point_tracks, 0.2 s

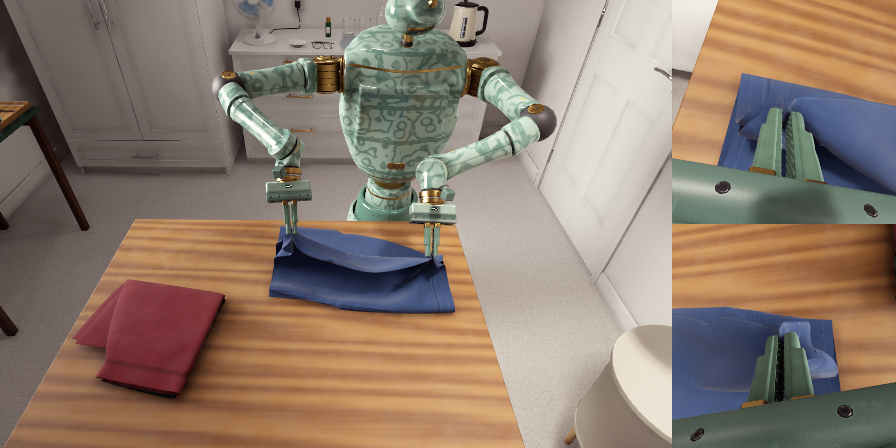R -111 15 1081, 7 100 -6, -99 7 -8, 4. L 239 71 1082, -6 99 -14, -100 -5 2, 6. Base. Camera 866, 0 -77 -64
0: (287.6, 181.4, 1.088)
1: (295.4, 228.5, 1.082)
2: (286.0, 229.1, 1.080)
10: (431.6, 204.3, 1.098)
11: (425.2, 251.0, 1.082)
12: (435.6, 251.6, 1.082)
base: (0.000, 0.000, 0.000)

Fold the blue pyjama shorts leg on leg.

0: (288.3, 181.7, 1.111)
1: (296.6, 227.7, 1.108)
2: (287.0, 228.5, 1.105)
10: (430.7, 204.3, 1.111)
11: (424.2, 250.5, 1.095)
12: (434.9, 251.1, 1.095)
